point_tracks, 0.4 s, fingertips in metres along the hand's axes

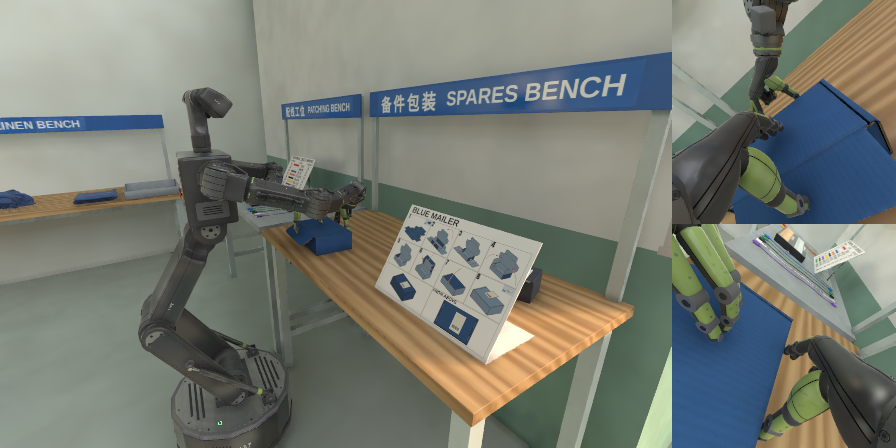R 28 6 1511, -2 94 35, -38 -34 86, 96, tips 15 -12 123, 23 105 124, 7 106 126, -10 40 66, -21 39 59. L -120 12 1440, 27 87 41, -86 41 -30, 96, tips 16 8 122, 21 -105 124, 4 -107 125, -13 -106 121, -28 -103 103. Base. Camera 543, -3 -95 -31
0: (341.9, 199.4, 1.469)
1: (346.1, 228.8, 1.461)
2: (336.3, 220.2, 1.562)
3 thumb: (0.015, -0.012, 0.123)
4 index: (0.023, 0.105, 0.124)
5 middle: (0.007, 0.106, 0.126)
6 ring: (-0.010, 0.040, 0.066)
7 little: (-0.021, 0.039, 0.059)
10: (299.2, 201.2, 1.391)
11: (295.9, 231.1, 1.422)
12: (319.3, 220.3, 1.458)
13 thumb: (0.016, 0.008, 0.122)
14 index: (0.021, -0.105, 0.124)
15 middle: (0.004, -0.107, 0.125)
16 ring: (-0.013, -0.106, 0.121)
17 little: (-0.028, -0.103, 0.103)
base: (0.000, 0.000, 0.000)

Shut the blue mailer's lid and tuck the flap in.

0: (341.8, 199.4, 1.469)
1: (346.1, 228.7, 1.461)
2: (336.3, 220.2, 1.561)
4 index: (0.023, 0.105, 0.125)
5 middle: (0.006, 0.106, 0.126)
10: (290.5, 203.9, 1.377)
11: (288.9, 234.0, 1.412)
12: (312.1, 221.9, 1.446)
13 thumb: (0.017, 0.008, 0.123)
14 index: (0.021, -0.106, 0.124)
16 ring: (-0.013, -0.107, 0.121)
17 little: (-0.028, -0.104, 0.102)
